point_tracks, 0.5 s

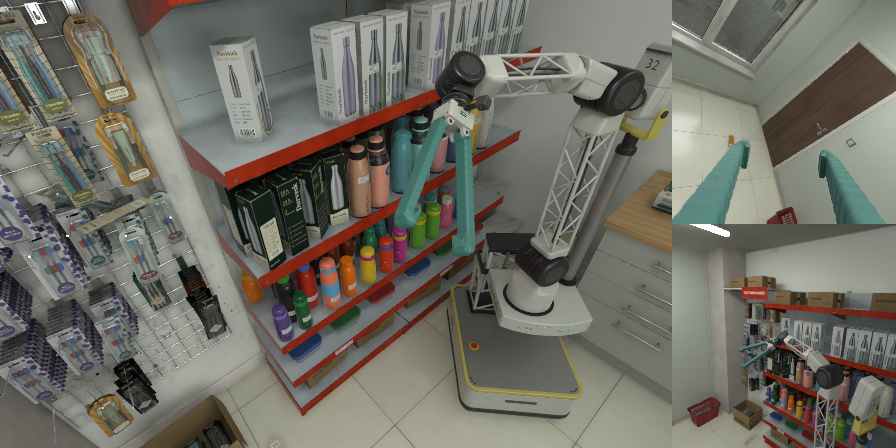R 202 20 709, -24 91 -34, -83 -37 -41, 134. Camera 1955, -9 -78 -62
0: (442.8, 181.2, 0.751)
1: (461.1, 245.8, 0.741)
2: (406.5, 218.3, 0.678)

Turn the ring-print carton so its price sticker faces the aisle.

0: (412.4, 161.1, 0.771)
1: (413.5, 224.3, 0.739)
2: (357.2, 178.0, 0.717)
